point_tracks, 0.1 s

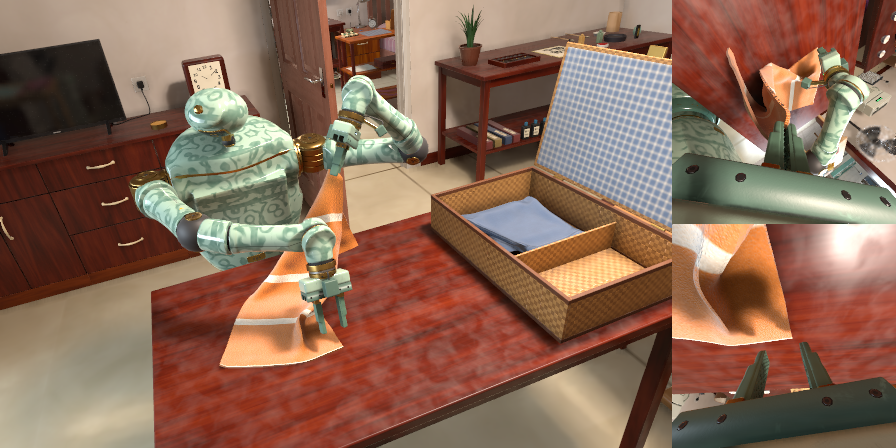R -7 235 1094, 19 98 10, 91 -22 36, 41. L -2 -136 1212, -28 96 7, -27 -1 -96, 3. Base. Camera 1596, -10 -85 -51
0: (322.2, 274.1, 1.081)
1: (320.1, 327.7, 1.083)
2: (344.0, 320.0, 1.105)
10: (347.6, 125.4, 1.205)
11: (333.1, 169.9, 1.201)
12: (335.6, 171.0, 1.224)
base: (0.000, 0.000, 0.000)

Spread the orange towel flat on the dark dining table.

0: (322.3, 278.8, 1.089)
1: (320.2, 332.0, 1.090)
2: (344.0, 324.2, 1.112)
10: (347.5, 125.3, 1.205)
11: (333.1, 169.9, 1.202)
12: (335.4, 170.9, 1.223)
